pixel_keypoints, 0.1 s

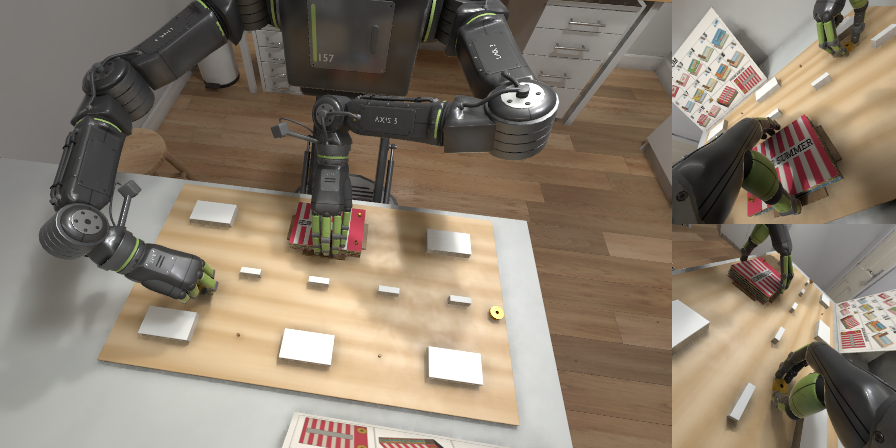R -267 116 642, -2 54 84, 99 12 -6, 17, tips 16 31 124, 24 63 125, 6 64 125, -10 43 56, -22 41 51. L -26 -4 711, -1 55 84, 7 -83 55, 96, tips 7 6 123, 22 -117 118, 4 -117 122, -14 -118 117, -28 -113 96. Base. Camera 636, 2 -54 -84

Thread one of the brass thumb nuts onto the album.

R333540482353584484364586485t500506498i499498499m501495498r500500500l500500500 L484441491t504514495i500498498m500497496r501497496l499496497 B500500500
